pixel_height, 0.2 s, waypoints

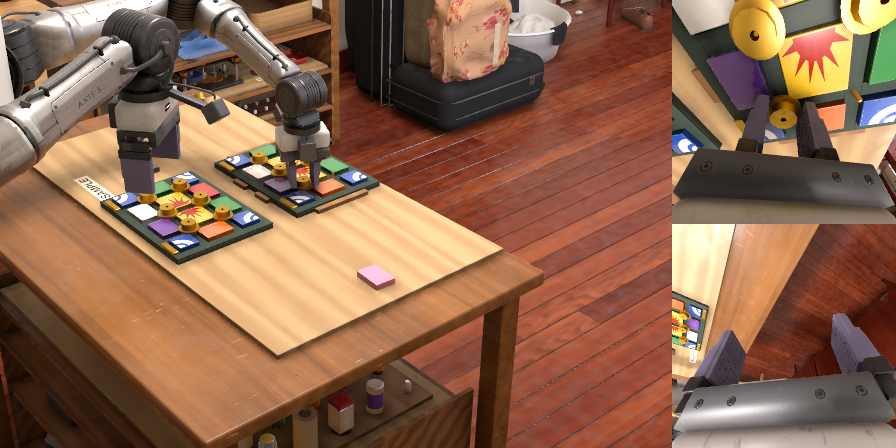R -247 633 1281, 0 100 0, -19 0 -98, 94. L -70 942 1853, 0 100 0, 97 0 26, 32. Base. Camera 991, 0 49 87, 100 1 0

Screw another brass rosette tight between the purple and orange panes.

R152165359 L302176050500500500485 B500500500
